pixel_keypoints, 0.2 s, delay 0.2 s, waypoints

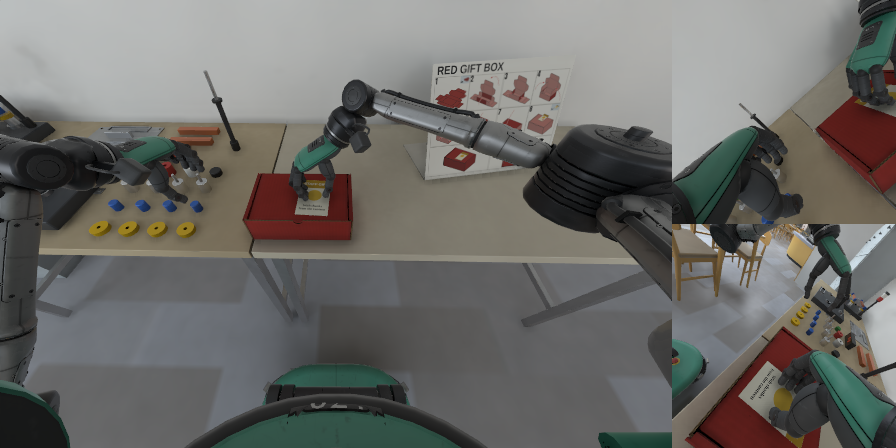R -49 -72 531, 3 66 75, -100 9 -4, 32, tips 15 23 124, 21 70 125, 4 70 125, -12 71 121, -27 73 110. L -301 -87 459, 5 38 92, -16 92 -37, 60, tips 15 -9 124, 21 -84 126, 3 -85 126, -13 -85 122, -27 -87 110. Base. Head 0 45. Camera 1276, 0 -60 -80

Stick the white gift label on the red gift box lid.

R472382494490451495465454494t499500500i500500500m500500500r500500500l500499500 L304373502345464499362411504t500500500i500500500m500500500r500500500l500500500 B500500500
